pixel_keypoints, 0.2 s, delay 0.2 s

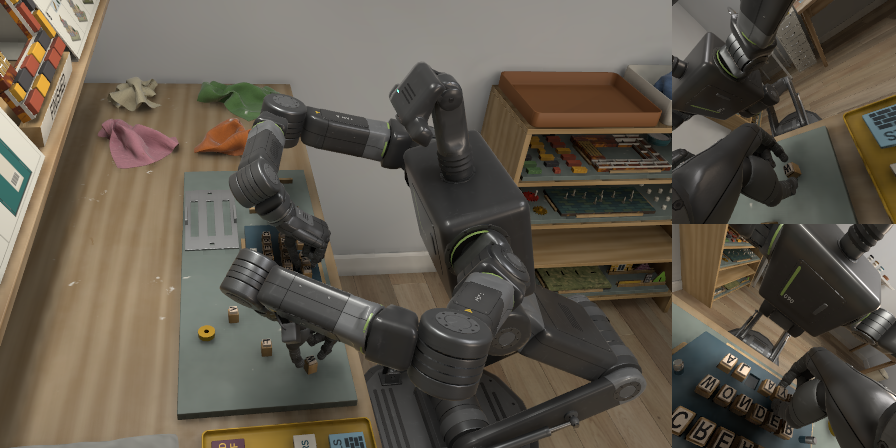R -58 74 1335, -8 81 59, 99 -2 16, 7, tips 15 30 124, 16 59 126, 6 45 63, -10 43 55, -22 42 51. L -42 223 1132, -8 81 58, -88 22 -43, 14, tips 15 -27 124, 15 -67 126, 7 -43 74, -10 -40 66, -22 -39 59. Base. Camera 894, 8 -81 -58

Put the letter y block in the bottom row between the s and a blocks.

R473477497461552497478551498t500497500i499504500m500499500r500500500l501499500 L478625506467706508480700504t500494500i501509500m500500500r500500500l500500500 B500500500
